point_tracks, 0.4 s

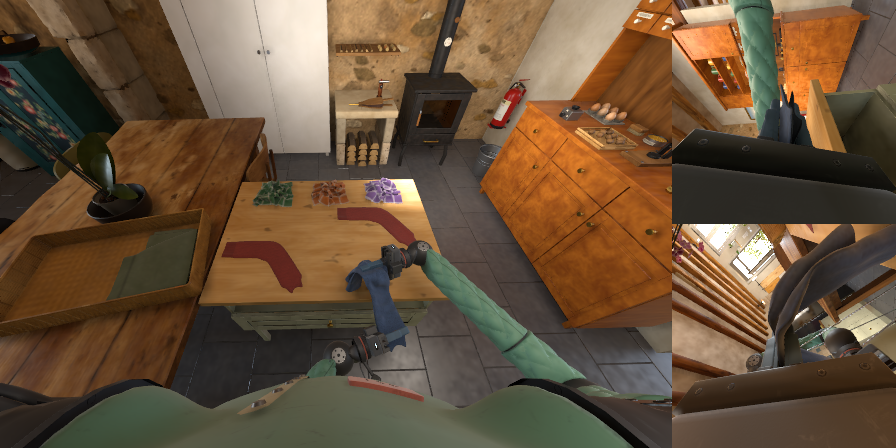R 94 152 757, -95 25 -21, 14 89 44, 4. L 202 322 694, 94 -27 22, -11 38 92, 13. Base. Head 0 50. Camera 1609, 0 -64 -77
0: (396.2, 259.1, 0.781)
1: (363.4, 266.4, 0.751)
2: (364.0, 272.2, 0.762)
10: (365.9, 345.1, 0.667)
11: (399.9, 329.5, 0.709)
12: (404.1, 329.9, 0.678)
base: (0.000, 0.000, 0.000)
head: (-0.002, 0.872)

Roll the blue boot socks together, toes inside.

0: (395.9, 258.5, 0.782)
1: (363.2, 266.2, 0.753)
2: (363.7, 271.2, 0.762)
10: (365.9, 345.2, 0.667)
11: (400.7, 329.6, 0.703)
12: (403.2, 329.9, 0.684)
